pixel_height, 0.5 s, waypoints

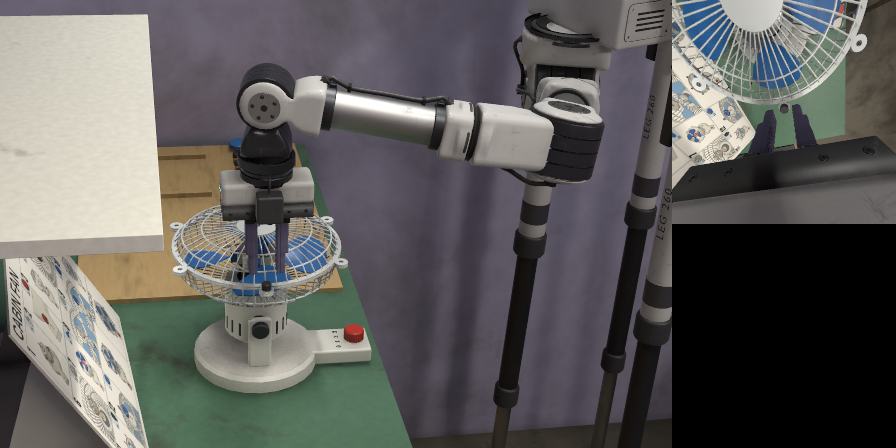R -60 701 1231, 1 100 1, 99 -1 16, 24. Base. Camera 930, 2 46 89, 100 -4 0

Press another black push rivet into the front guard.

R257190253499485500500 B500500500
